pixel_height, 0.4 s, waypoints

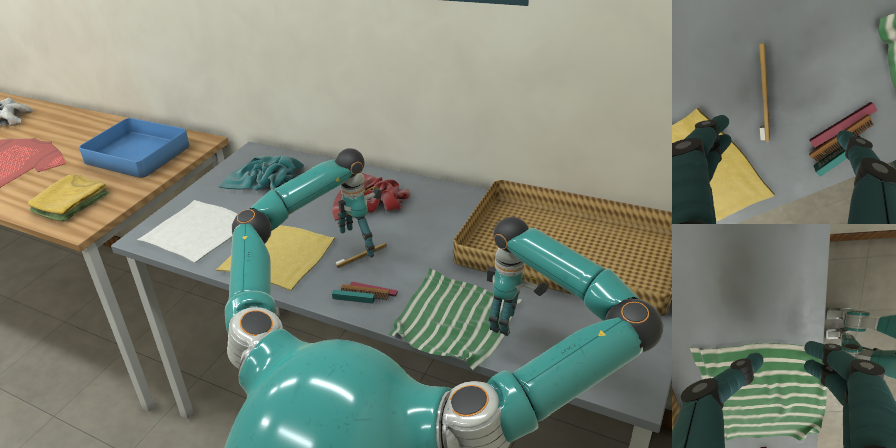R 278 1060 1124, 0 100 1, -50 1 -86, 45, tips 0 -32 146, 12 30 147, -12 30 147. L -45 1059 1475, 0 100 0, 46 0 -89, 119, tips 0 68 146, 12 -68 147, -12 -67 147. Base. Camera 1153, -5 56 82, 100 10 0

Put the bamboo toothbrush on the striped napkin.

R505318092t500500500i500500500m500499500 L357241072500497500471t500488499i500519499m500520499
